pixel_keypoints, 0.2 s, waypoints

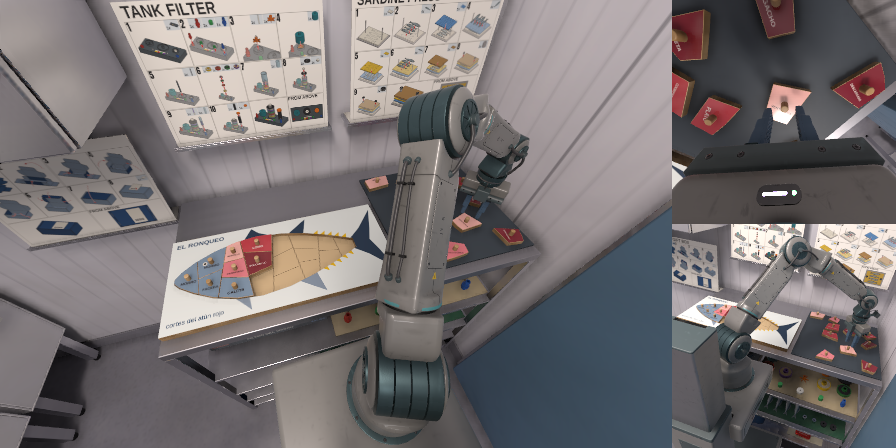R 413 -38 800, 0 66 75, 85 40 -35, 33. Base. Head -17 49. Camera 641, 0 -66 -75

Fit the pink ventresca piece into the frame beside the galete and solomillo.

R648439511 B500500500
